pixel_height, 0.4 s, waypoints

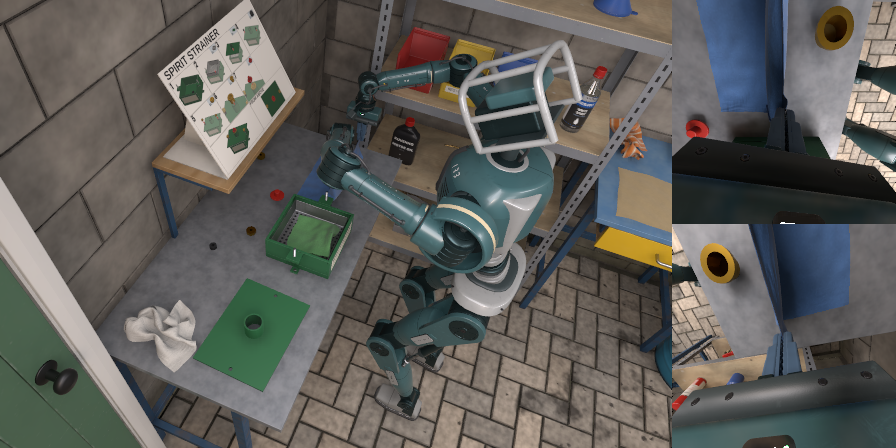R 185 1115 1346, 1 100 -7, -93 4 36, 2. L 108 1122 1127, 5 99 8, 83 0 -56, 2. Base. Camera 1228, 7 76 64, 100 -9 0

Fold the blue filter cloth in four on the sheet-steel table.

R353134111499500503498 L331177105499487500498
